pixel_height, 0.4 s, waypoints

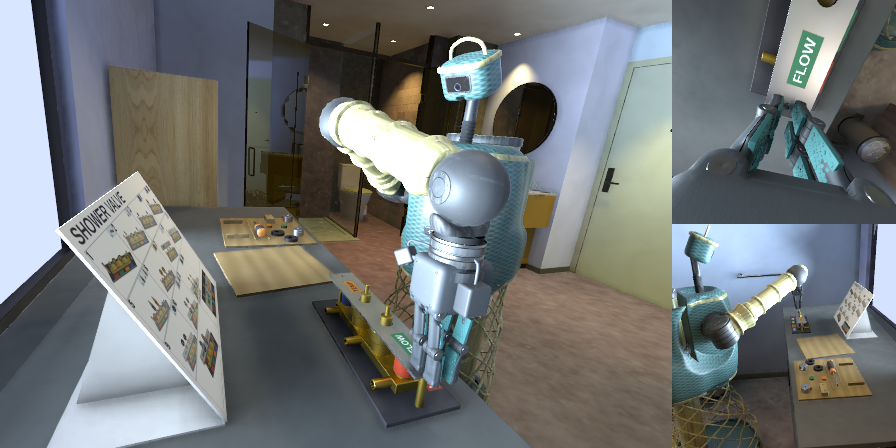R 155 274 379, 0 100 1, 93 0 37, 15. Base. Camera 364, 2 25 97, 100 -9 0

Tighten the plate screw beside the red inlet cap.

R438357089499398499500 B500500500
